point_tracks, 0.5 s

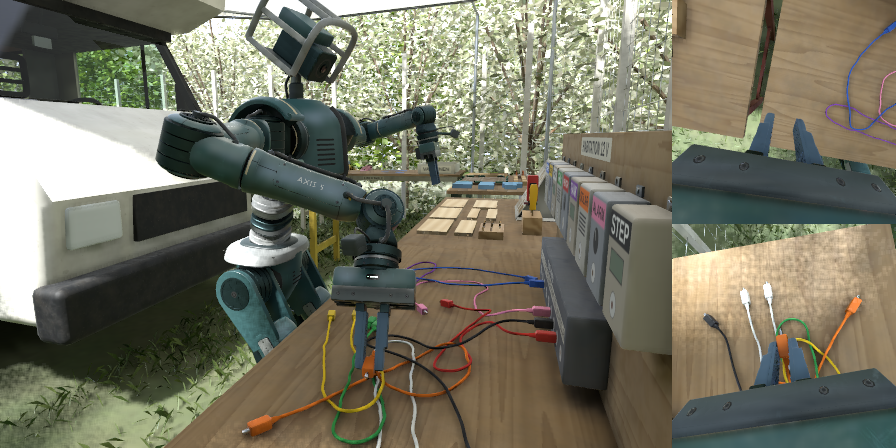R 44 179 601, -10 93 -35, -98 -2 22, 14. L 320 -140 1470, 21 97 10, -35 17 -92, 28. Base. Camera 368, -2 -98 -18
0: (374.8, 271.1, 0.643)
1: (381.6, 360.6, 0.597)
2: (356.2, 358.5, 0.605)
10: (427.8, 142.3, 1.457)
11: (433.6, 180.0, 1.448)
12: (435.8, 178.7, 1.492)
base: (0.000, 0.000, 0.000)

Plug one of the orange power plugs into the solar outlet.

0: (401.0, 250.4, 0.682)
1: (427.6, 329.9, 0.640)
2: (414.5, 332.0, 0.635)
10: (427.9, 142.3, 1.457)
11: (433.6, 180.1, 1.448)
12: (435.9, 178.8, 1.492)
